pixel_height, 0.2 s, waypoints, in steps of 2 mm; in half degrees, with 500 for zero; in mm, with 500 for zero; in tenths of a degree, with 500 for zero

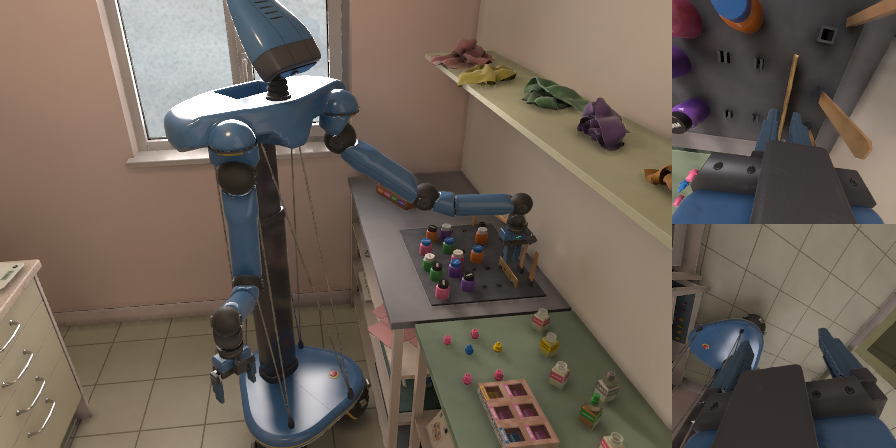R -296 1056 942, 0 100 -7, -70 -5 -71, 94. L 608 999 1461, 0 100 1, 100 0 10, 20. Base. Camera 1947, -1 50 87, 100 2 0

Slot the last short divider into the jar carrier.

R235386446 L510261470499499500500 B500500500
